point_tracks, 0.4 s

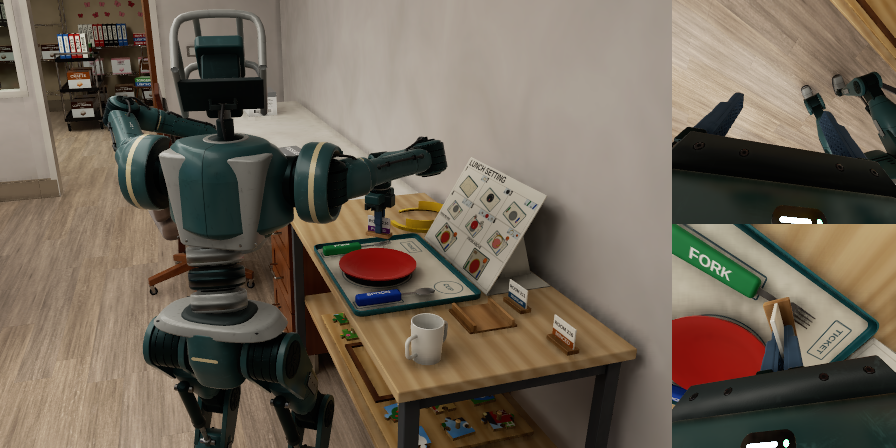R 134 14 1906, 2 94 34, 50 -31 81, 3. L -331 -59 1926, 1 94 34, 60 27 -75, 102. Base. Camera 1562, -1 -94 -35
0: (378.7, 190.2, 1.865)
1: (377.0, 228.7, 1.897)
2: (380.3, 226.4, 1.916)
10: (225.7, 166.5, 1.885)
11: (238.0, 208.9, 1.880)
12: (219.4, 199.3, 1.972)
base: (0.000, 0.000, 0.000)

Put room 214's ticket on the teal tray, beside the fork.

0: (378.7, 190.2, 1.866)
1: (377.2, 228.6, 1.899)
2: (380.0, 226.6, 1.915)
10: (225.8, 166.6, 1.886)
11: (238.0, 209.0, 1.881)
12: (219.4, 199.4, 1.972)
base: (0.028, 0.033, -0.074)
